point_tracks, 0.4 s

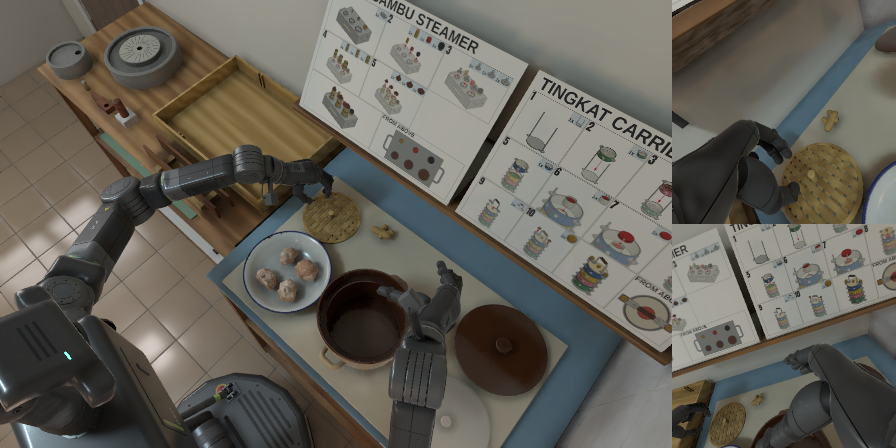R 136 98 808, -34 -31 89, 92 -31 24, 96, tips 15 -12 123, 21 106 124, 4 106 125, -13 107 122, -28 104 102. L -49 -73 1204, 26 49 83, -91 41 4, 31, tips 15 -24 124, 23 -70 125, 6 -70 125, -10 -40 66, -21 -39 59. Base. Camera 1140, -4 -48 -87
0: (451.3, 312.0, 0.701)
1: (383.1, 290.3, 0.794)
2: (441.2, 267.6, 0.822)
3: (0.015, -0.012, 0.123)
4: (0.021, 0.106, 0.124)
5: (0.004, 0.106, 0.125)
6: (-0.013, 0.107, 0.122)
7: (-0.028, 0.104, 0.102)
10: (301.5, 168.2, 1.104)
11: (307.4, 199.2, 1.205)
12: (325.3, 191.0, 1.203)
13: (0.015, -0.024, 0.124)
14: (0.023, -0.070, 0.125)
15: (0.006, -0.070, 0.125)
16: (-0.010, -0.040, 0.066)
17: (-0.021, -0.039, 0.059)
base: (0.000, 0.000, 0.000)

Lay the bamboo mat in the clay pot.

0: (451.7, 312.4, 0.701)
1: (383.5, 290.6, 0.793)
2: (441.6, 267.9, 0.822)
10: (325.8, 179.0, 1.139)
11: (319.8, 207.1, 1.241)
12: (338.0, 201.3, 1.247)
13: (0.015, -0.023, 0.124)
16: (-0.011, -0.040, 0.066)
17: (-0.021, -0.039, 0.060)
